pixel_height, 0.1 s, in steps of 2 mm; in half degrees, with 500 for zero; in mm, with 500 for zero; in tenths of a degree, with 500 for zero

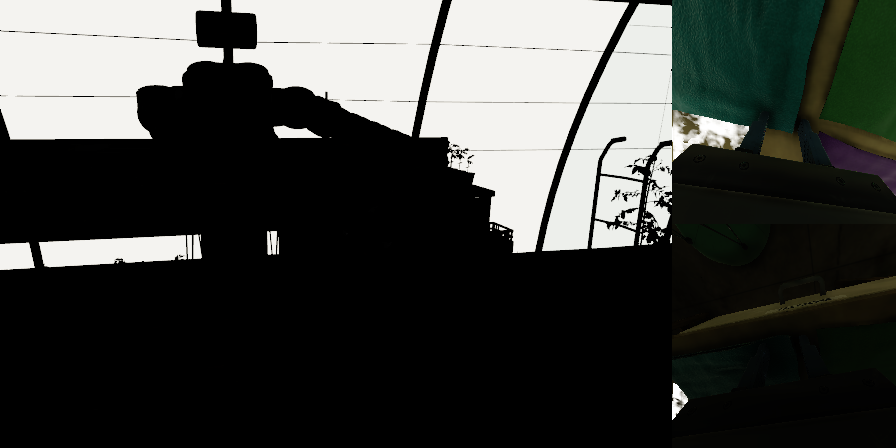R 25 466 1363, -12 99 -3, 97 12 21, 42. L 85 466 1105, -11 99 -2, 97 12 22, 42. Base. Camera 1282, 0 23 97, 100 -1 0

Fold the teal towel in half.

R342271407500500501490 L367304407500500501490
